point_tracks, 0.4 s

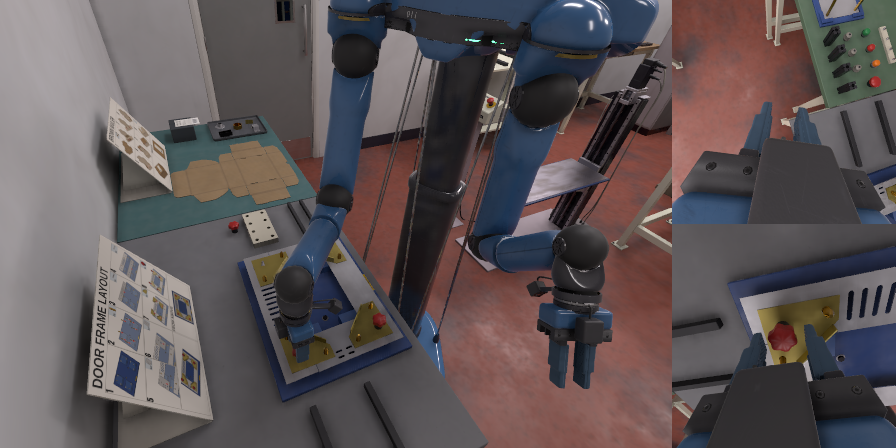R -90 291 849, -3 77 64, -40 -60 69, 50. L 395 260 604, -3 100 7, -100 -3 -1, 30. Base. Camera 861, 3 -77 -64
0: (295.2, 314.9, 0.772)
1: (302.3, 357.9, 0.825)
2: (292.5, 333.4, 0.873)
10: (574.0, 307.5, 0.595)
11: (553.6, 376.5, 0.604)
12: (583.2, 377.2, 0.604)
base: (0.000, 0.000, 0.000)

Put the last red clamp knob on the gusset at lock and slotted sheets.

0: (281.8, 284.9, 0.807)
1: (289.4, 327.8, 0.860)
2: (280.8, 305.8, 0.909)
10: (573.9, 307.3, 0.595)
11: (553.5, 376.4, 0.604)
12: (583.1, 377.1, 0.604)
